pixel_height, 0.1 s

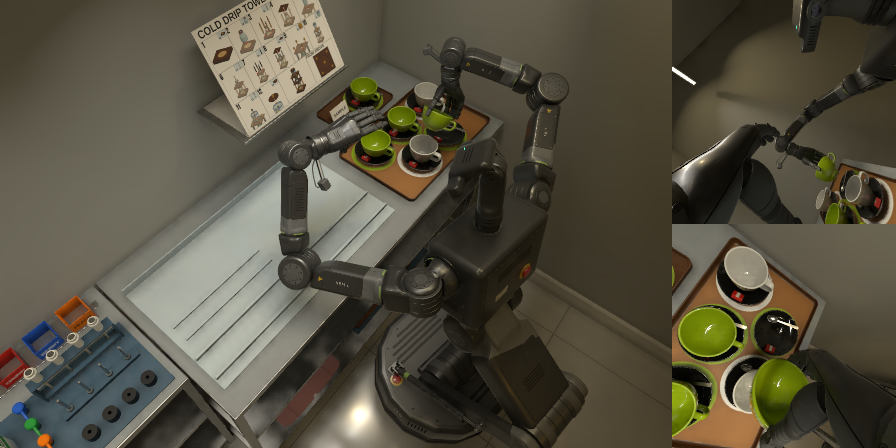R 341 1094 1230, -38 81 -44, 68 57 47, 96, tips 14 -8 124, 21 108 122, 4 104 126, -13 100 121, -28 100 104. L 79 937 962, 50 60 63, -72 69 -8, 96, tips 15 24 117, 21 -117 117, 3 -118 118, -12 -118 115, -28 -115 94. Base. Camera 1284, 0 81 58, 100 0 0

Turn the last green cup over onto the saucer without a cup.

R441111180516497488488t499526503i498484504m502485501r500499500l500500500 L363136347500500500499t500500500i500500500m500500500r500500500 B500500500
